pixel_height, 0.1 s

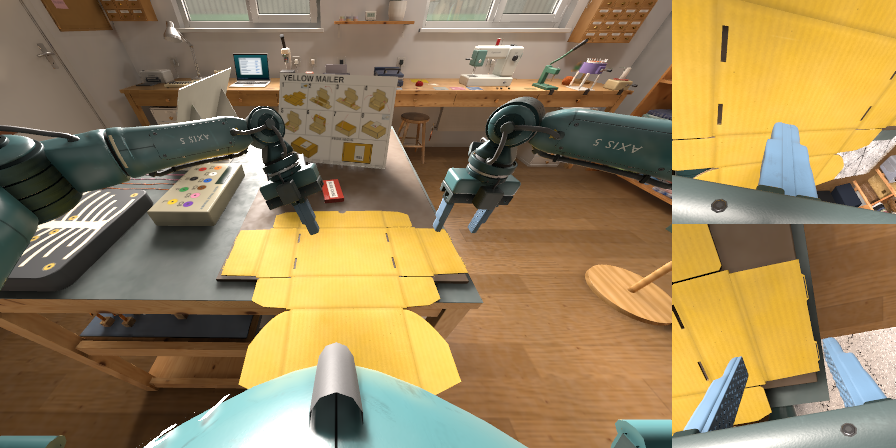R 254 318 349, -6 100 0, 100 6 0, 66. L -49 324 349, 38 89 -27, 93 -37 6, 0. Base. Head 0 42. Camera 409, 0 67 74, 100 0 0

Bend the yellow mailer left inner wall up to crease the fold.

R453229076500500500500 L313231073 B500500500
